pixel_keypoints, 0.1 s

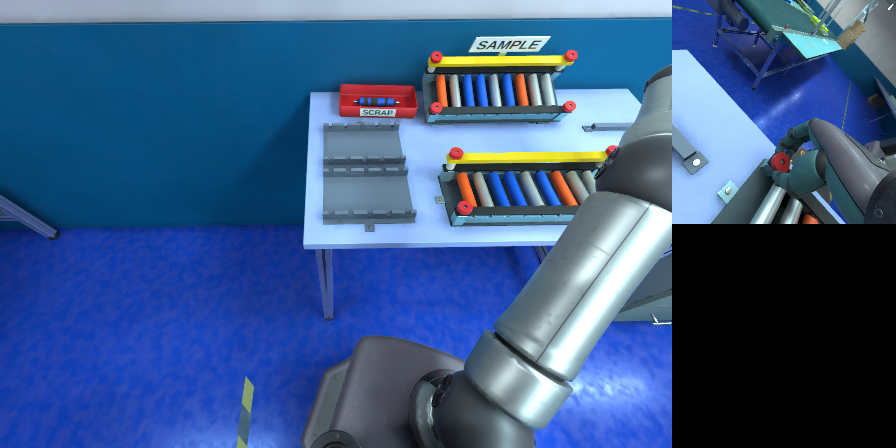R 637 -41 637, 0 53 85, 28 82 -51, 21, tips 13 28 124, 24 63 125, 6 64 125, -10 43 56, -22 42 51. Base. Camera 574, 0 -53 -85

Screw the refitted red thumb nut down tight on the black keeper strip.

R848412496789464490799476504t511519495i497491497m500492496r500500500l500500500 B500500500
